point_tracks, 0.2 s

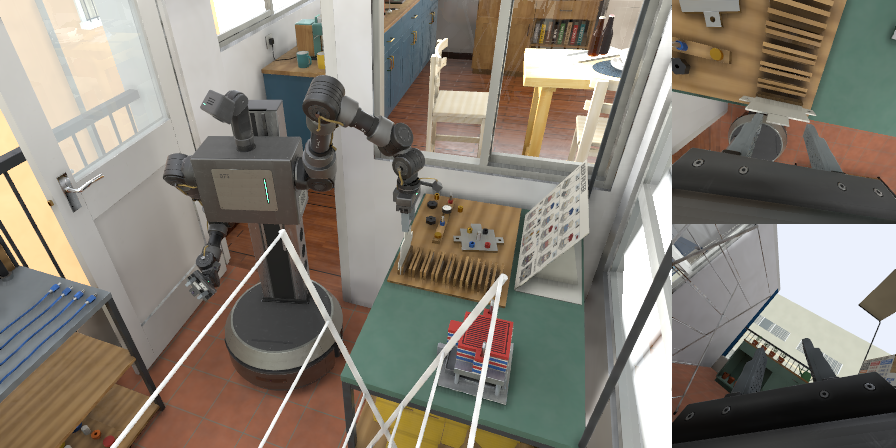R -500 233 1675, 3 4 -100, -66 -75 -5, 50. L 227 -6 1485, 8 81 57, -38 56 -74, 58. Base. Camera 1862, -6 -80 -59
0: (202.2, 283.1, 1.795)
1: (200.5, 296.3, 1.677)
2: (187.2, 281.5, 1.673)
10: (407.6, 188.3, 1.416)
11: (404.0, 228.1, 1.456)
12: (410.7, 214.3, 1.513)
base: (0.000, 0.000, 0.000)

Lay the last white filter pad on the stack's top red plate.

0: (202.2, 283.2, 1.795)
1: (200.5, 296.3, 1.677)
2: (187.2, 281.6, 1.673)
10: (408.4, 188.6, 1.421)
11: (404.1, 227.9, 1.464)
12: (410.6, 213.9, 1.521)
